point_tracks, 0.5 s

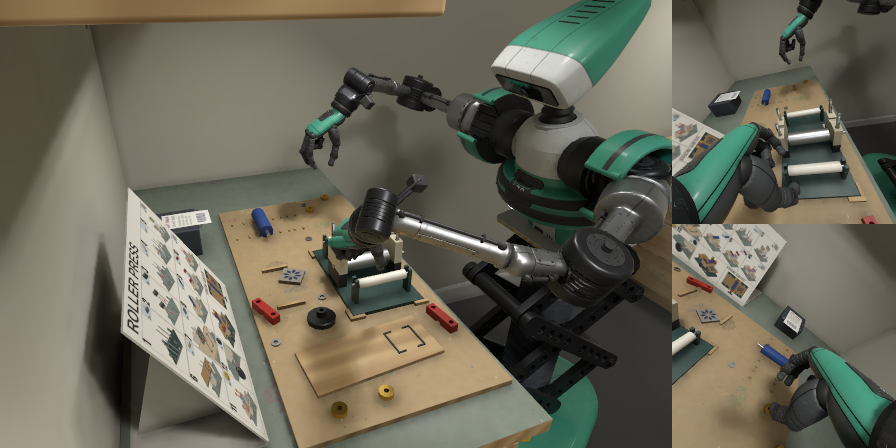R -36 -161 1209, -1 88 47, -94 15 -31, 32, tips 15 23 124, 23 70 125, 6 70 125, -10 40 66, -21 39 60. L 63 65 883, 29 67 68, 62 42 -67, 27, tips 16 -17 123, 16 -75 121, 6 -43 72, -10 -41 64, -21 -39 58. Base. Camera 1415, 1 -88 -47
0: (320.9, 115.9, 1.153)
1: (330.5, 160.2, 1.217)
2: (311.7, 162.5, 1.201)
3: (0.015, 0.023, 0.124)
4: (0.023, 0.070, 0.125)
5: (0.006, 0.070, 0.125)
6: (-0.010, 0.040, 0.066)
7: (-0.021, 0.039, 0.060)
10: (351.2, 213.9, 0.801)
11: (376.0, 262.7, 0.867)
12: (359.7, 251.2, 0.898)
13: (0.016, -0.017, 0.123)
14: (0.016, -0.075, 0.121)
15: (0.006, -0.043, 0.072)
16: (-0.010, -0.041, 0.064)
17: (-0.021, -0.039, 0.058)
base: (0.000, 0.000, 0.000)

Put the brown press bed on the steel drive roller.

0: (320.8, 115.9, 1.153)
1: (330.5, 160.2, 1.217)
2: (311.7, 162.5, 1.201)
3: (0.015, 0.022, 0.124)
4: (0.023, 0.071, 0.125)
10: (371.0, 231.3, 0.804)
11: (383.4, 295.7, 0.836)
12: (383.8, 274.0, 0.890)
13: (0.017, -0.006, 0.120)
14: (0.015, -0.087, 0.120)
15: (0.006, -0.044, 0.075)
16: (-0.010, -0.040, 0.067)
17: (-0.021, -0.039, 0.060)
